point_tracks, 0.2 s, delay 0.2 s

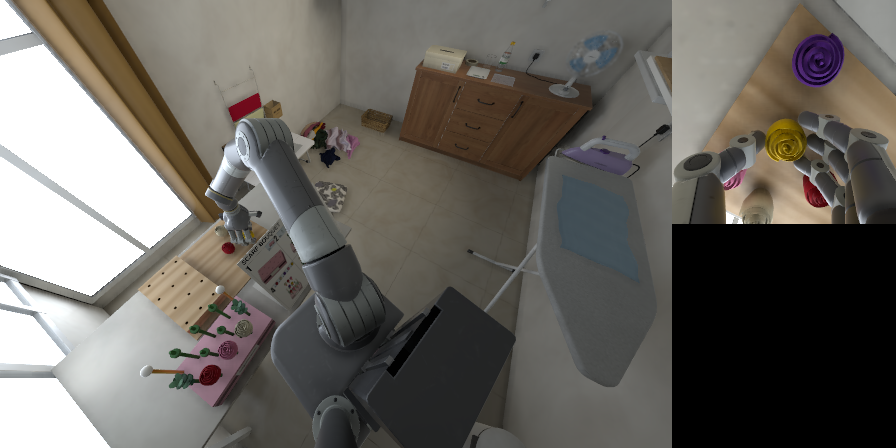R -403 46 1020, 0 57 82, 5 82 -57, 49, tips 0 -34 175, 30 25 177, 0 39 179, -30 24 177. Base. Camera 1695, 0 -57 -82
0: (237.0, 217.6, 0.921)
1: (247.8, 226.8, 1.039)
2: (245.3, 239.7, 1.000)
3: (0.000, -0.034, 0.175)
4: (0.030, 0.025, 0.177)
5: (0.000, 0.039, 0.179)
6: (-0.030, 0.024, 0.177)
base: (0.000, 0.000, 0.000)

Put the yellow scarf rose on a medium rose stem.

0: (230.9, 208.2, 0.866)
1: (242.7, 220.4, 0.980)
2: (240.4, 230.9, 0.949)
3: (0.000, -0.025, 0.173)
4: (0.030, 0.024, 0.177)
5: (0.000, 0.027, 0.177)
6: (-0.030, 0.022, 0.177)
